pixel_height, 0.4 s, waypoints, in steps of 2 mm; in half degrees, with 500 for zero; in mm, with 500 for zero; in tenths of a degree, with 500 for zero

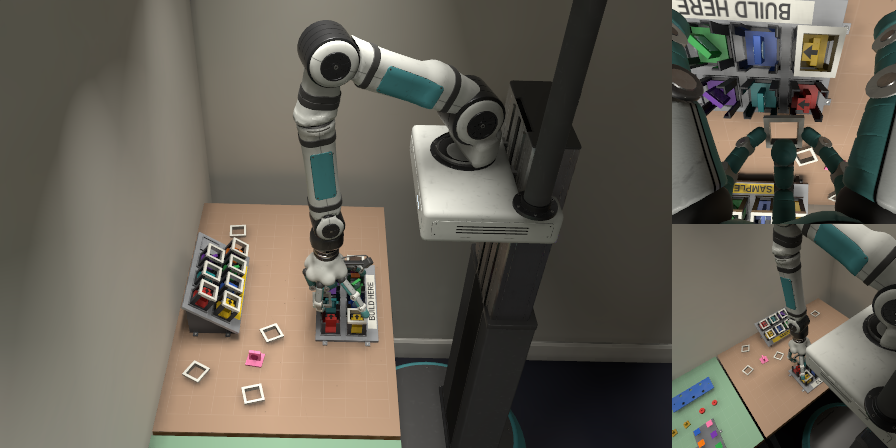R 8 1283 1213, 0 100 1, -79 0 -62, 97, tips 0 -119 127, 111 -36 129, 18 24 148, 12 -17 93, -28 -10 148. Base. Camera 2219, 2 65 76, 100 -3 0

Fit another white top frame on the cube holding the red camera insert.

R333308465499505500486t500500500m489492495r500500500l511508495 B500500500
